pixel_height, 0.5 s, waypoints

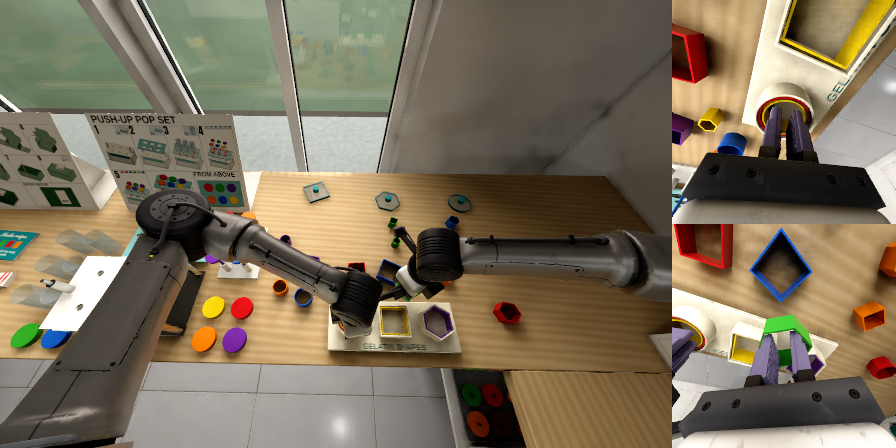R 177 530 167, -1 100 1, 86 0 51, 18. L 37 566 100, 0 100 0, 16 0 -99, 10. Base. Camera 627, 0 84 54, 100 0 0

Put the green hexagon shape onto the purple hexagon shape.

R442315088499504500503 L377283075500537500511 B500500500
